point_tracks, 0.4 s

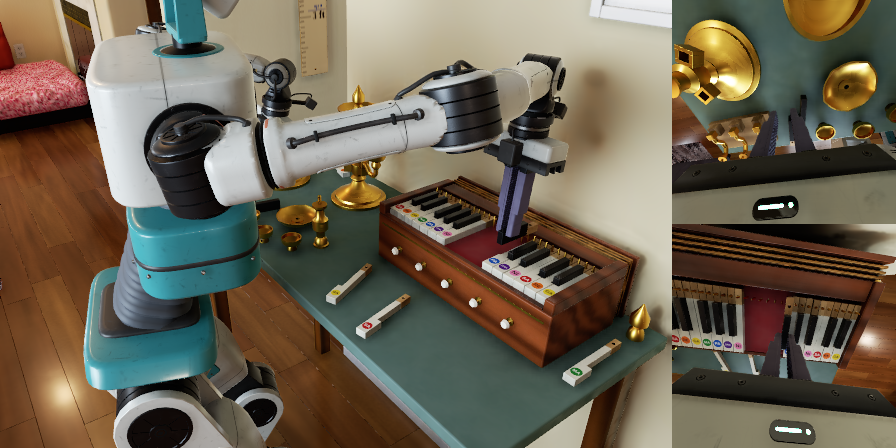R 299 5 1000, -6 90 43, 55 39 -74, 11. L -170 -116 1429, -17 87 46, 48 48 -73, 24. Base. Camera 658, -2 -87 -48
0: (521.0, 159.9, 0.949)
1: (500.8, 222.3, 1.011)
2: (514.5, 229.2, 0.989)
10: (272.1, 130.4, 1.374)
11: (269.8, 180.0, 1.413)
12: (262.8, 172.6, 1.445)
base: (0.000, 0.000, 0.000)

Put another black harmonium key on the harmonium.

0: (520.7, 161.6, 0.950)
1: (502.9, 224.9, 1.009)
2: (512.0, 229.5, 0.994)
